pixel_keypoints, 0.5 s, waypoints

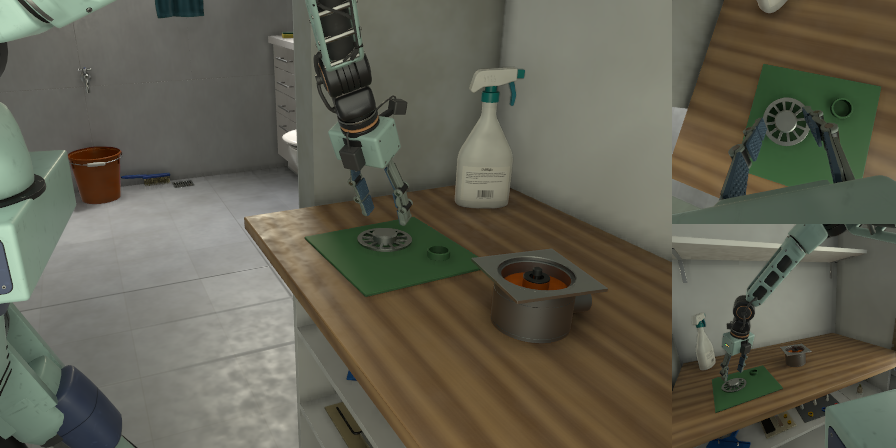R 87 -28 1080, 26 71 65, 80 22 -56, 66. Camera 449, -1 -93 -37

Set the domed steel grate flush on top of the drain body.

R531409505529480503564493508
